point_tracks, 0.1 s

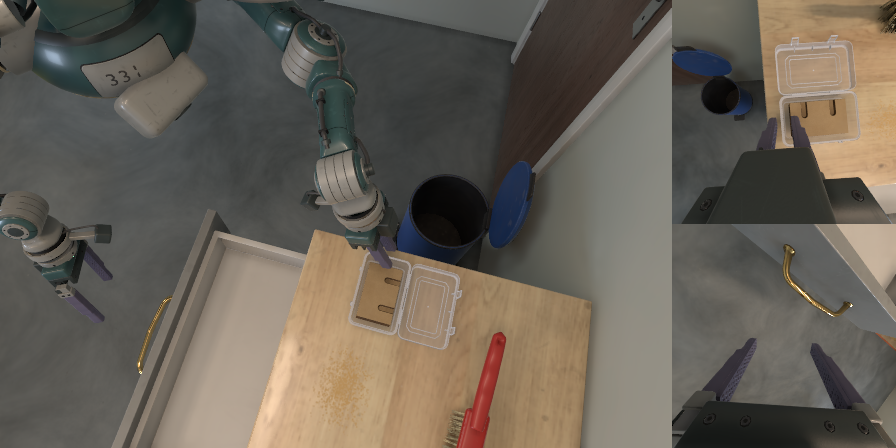R -435 132 845, 11 63 77, 15 75 -64, 80. L 86 50 759, 34 48 81, -27 88 -40, 20. Camera 1643, 0 -35 -94
0: (63.4, 257.1, 0.753)
1: (104.9, 272.2, 0.877)
2: (95.2, 318.2, 0.813)
10: (365.8, 218.1, 0.662)
11: (384.0, 264.0, 0.751)
12: (389.3, 242.4, 0.767)

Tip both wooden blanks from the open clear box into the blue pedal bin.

0: (63.3, 257.1, 0.753)
1: (104.9, 272.2, 0.877)
2: (95.2, 318.2, 0.812)
10: (365.0, 219.0, 0.666)
11: (383.1, 264.5, 0.755)
12: (388.4, 242.9, 0.771)
